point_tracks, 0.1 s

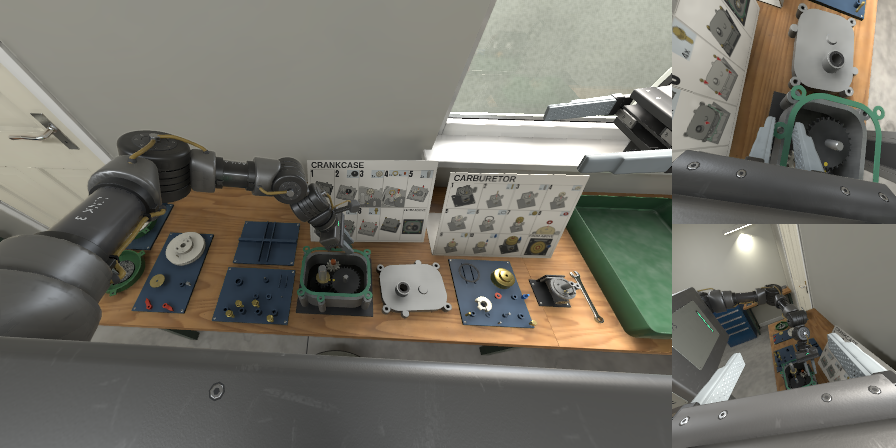R 309 -116 320, -96 1 28, 18 -77 61, 110. L 39 64 727, 50 55 67, -5 79 -61, 24. Base. Head 3 56. Camera 749, 0 -56 -83
0: (699.2, 122.6, 0.286)
1: (595.9, 164.9, 0.280)
2: (553.6, 109.6, 0.359)
10: (327.1, 222.1, 0.647)
11: (347.9, 251.1, 0.713)
12: (348.3, 238.5, 0.740)
base: (0.000, 0.000, 0.000)
head: (0.051, 0.979)

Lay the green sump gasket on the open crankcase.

0: (699.5, 122.7, 0.286)
1: (596.3, 165.0, 0.279)
2: (553.8, 109.7, 0.359)
10: (327.3, 223.7, 0.651)
11: (348.0, 251.3, 0.720)
12: (348.2, 240.8, 0.743)
head: (0.050, 0.978)
